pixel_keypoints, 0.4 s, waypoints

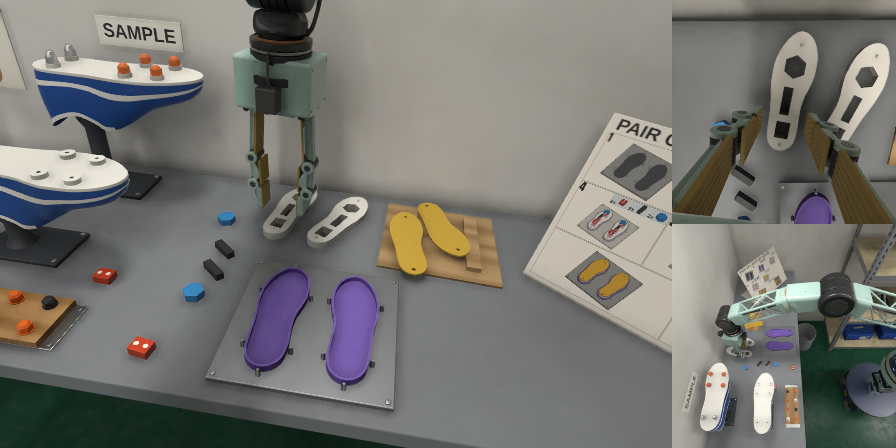R -93 -50 767, -6 82 57, 96 21 -20, 60. Camera 453, 7 -82 -56

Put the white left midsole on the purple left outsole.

R446382518
